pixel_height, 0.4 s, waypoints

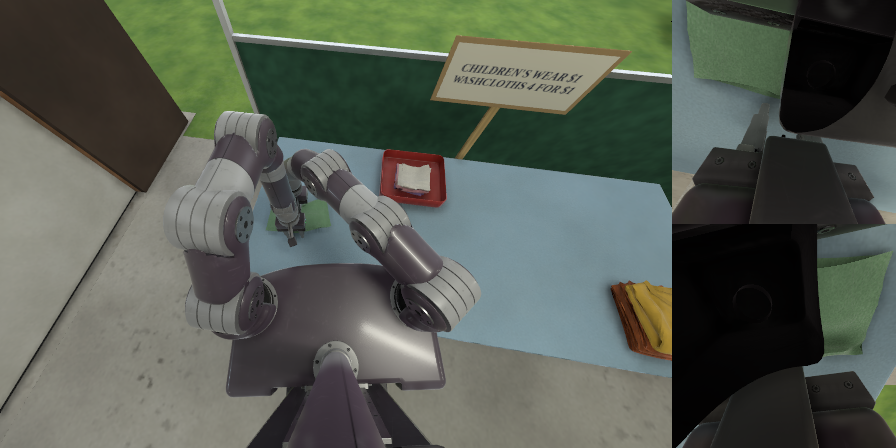R -152 818 443, 0 100 -10, -100 0 -4, 2. L -152 806 335, 0 100 -1, 100 0 2, 41. Base. Camera 835, 0 91 42, 100 0 0

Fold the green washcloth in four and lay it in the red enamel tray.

R297209018493500500498 L295231025500500500500 B500500500
